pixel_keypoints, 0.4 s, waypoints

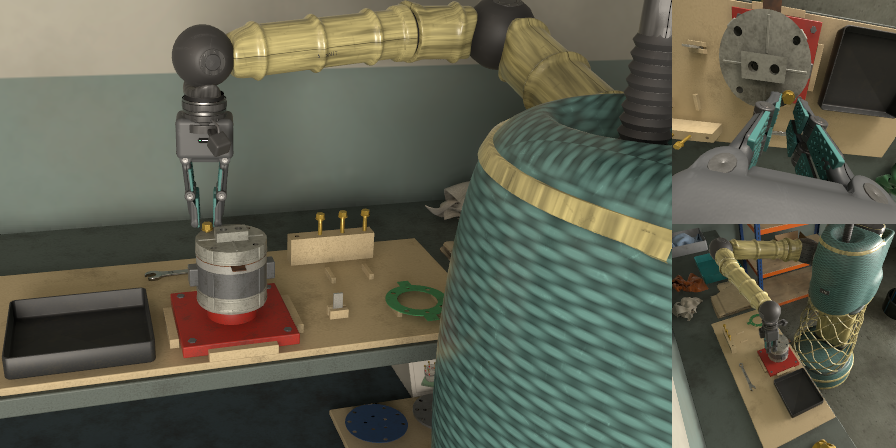R -195 -21 1227, -4 92 39, -99 1 -14, 19. Base. Camera 642, 3 -92 -38

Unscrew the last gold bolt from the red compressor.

R370362500381477499362477502 B500500500
